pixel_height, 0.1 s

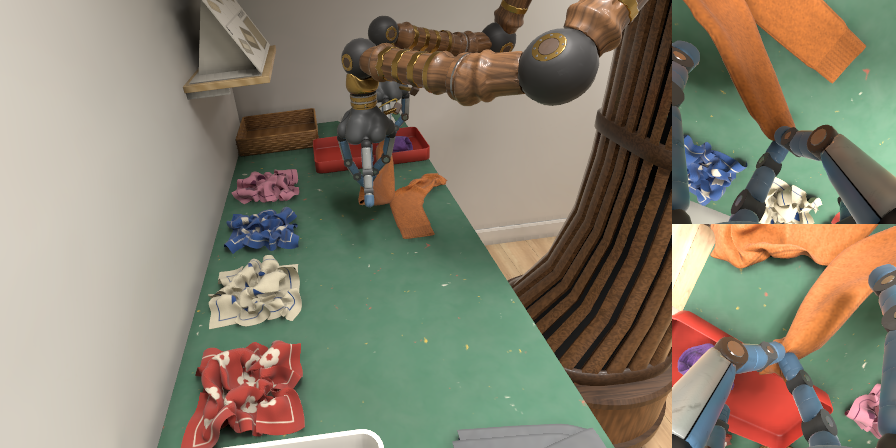R 103 490 1285, -1 100 -1, -100 -1 6, 0, tips 0 -12 178, 115 0 177, 1 5 180, -115 0 177. L 32 490 995, 0 100 0, 100 0 -6, 0, tips 0 0 175, 115 0 177, -8 -12 181, -123 0 175. Base. Camera 644, -5 52 85, 99 10 0

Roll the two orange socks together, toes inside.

R392132152501508499501t500514492i500500500m500476484r500500500 L369177152501511500501t500477482i500500500m508546461r494500495 B500500500
